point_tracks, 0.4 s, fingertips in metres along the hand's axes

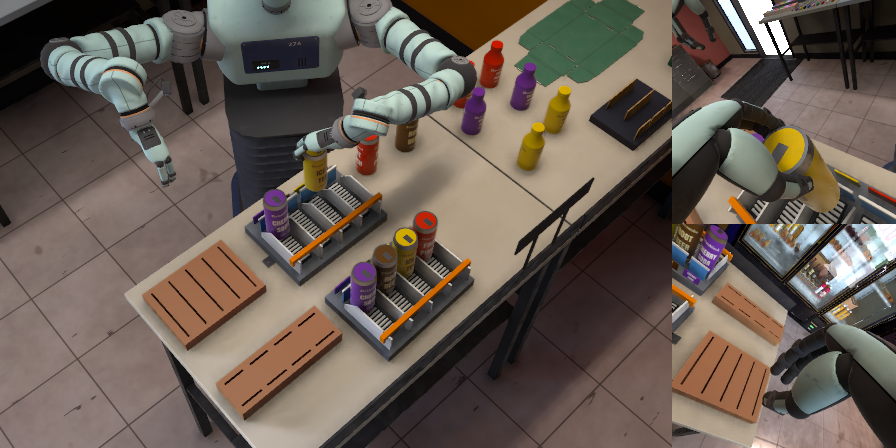R -341 -101 1534, 0 56 83, 47 73 -50, 17, tips 10 25 104, 18 54 106, 3 55 105. L -42 -156 1659, -8 25 96, 97 -19 13, 43, tips 13 -15 104, 20 -70 105, 5 -72 105. Base. Camera 1511, 0 -57 -82
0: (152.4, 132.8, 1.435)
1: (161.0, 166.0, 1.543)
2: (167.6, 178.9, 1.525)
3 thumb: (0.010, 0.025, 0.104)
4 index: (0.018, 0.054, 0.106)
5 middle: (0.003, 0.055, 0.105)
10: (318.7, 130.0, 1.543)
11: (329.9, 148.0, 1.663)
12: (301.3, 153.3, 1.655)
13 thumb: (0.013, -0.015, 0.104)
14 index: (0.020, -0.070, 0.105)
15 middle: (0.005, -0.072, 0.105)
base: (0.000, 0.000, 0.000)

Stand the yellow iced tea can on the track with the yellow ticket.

0: (153.1, 132.3, 1.435)
1: (161.5, 165.5, 1.544)
2: (168.1, 178.3, 1.525)
3 thumb: (0.011, 0.024, 0.105)
5 middle: (0.003, 0.055, 0.104)
10: (319.4, 138.4, 1.566)
11: (327.2, 156.1, 1.685)
12: (305.4, 160.1, 1.678)
13 thumb: (0.015, -0.034, 0.100)
14 index: (0.019, -0.060, 0.104)
15 middle: (0.005, -0.063, 0.104)
